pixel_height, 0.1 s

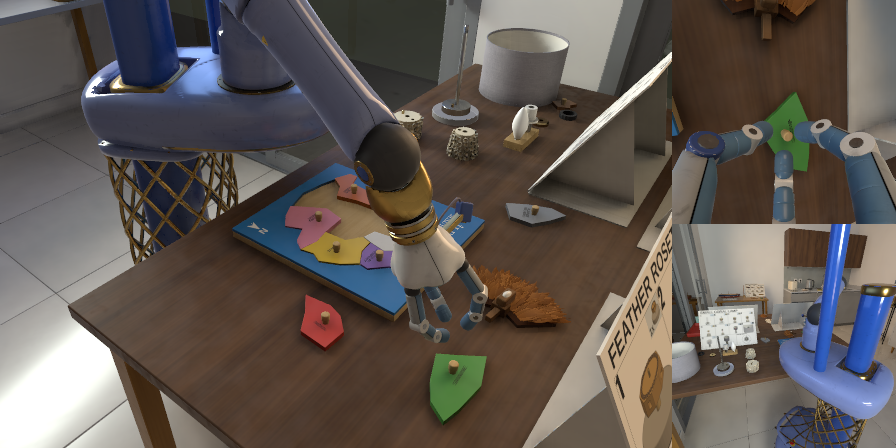R 149 527 513, 37 92 -9, 24 -19 -95, 23, tips 0 -20 147, 17 10 147, -17 10 147. Base. Camera 602, 0 58 81, 100 0 0

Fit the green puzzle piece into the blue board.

R453343060500489497501i500500500m500500500 B500500500
